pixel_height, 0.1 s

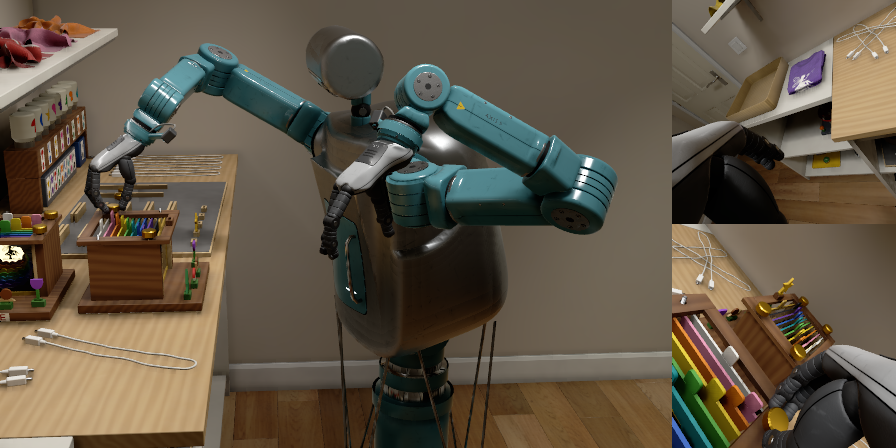R -429 487 1688, 1 100 0, -95 1 -32, 16, tips 13 32 124, 24 64 125, 6 63 125. L 34 392 1199, 0 100 0, 73 0 69, 96, tips 15 12 123, 21 -106 124, 4 -106 125. Base. Camera 638, 0 30 96, 100 -1 0

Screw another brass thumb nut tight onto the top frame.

R112204152500557500485t505517495i498491498m499491497 L358237246 B500500500
